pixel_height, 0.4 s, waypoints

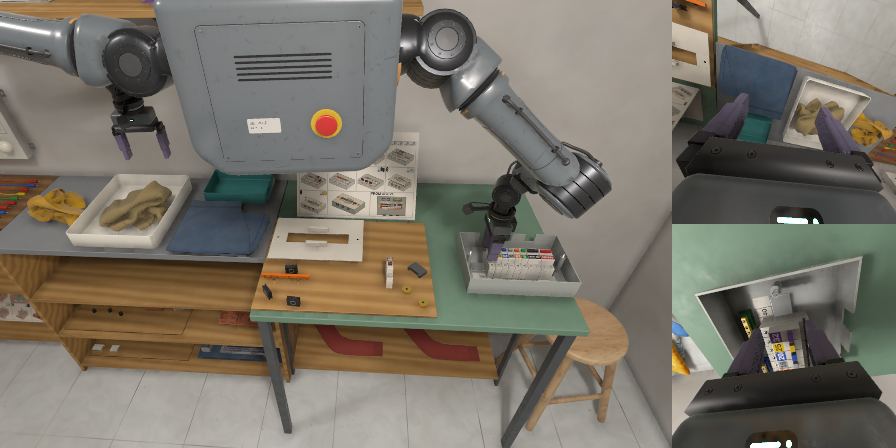R 432 838 873, 0 100 1, 9 -1 100, 58. L -522 548 966, 0 100 0, -100 0 -2, 94. Base. Camera 926, -2 64 77, 100 3 0

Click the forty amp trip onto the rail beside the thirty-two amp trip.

R443247112500500500500 L147152378 B500500500
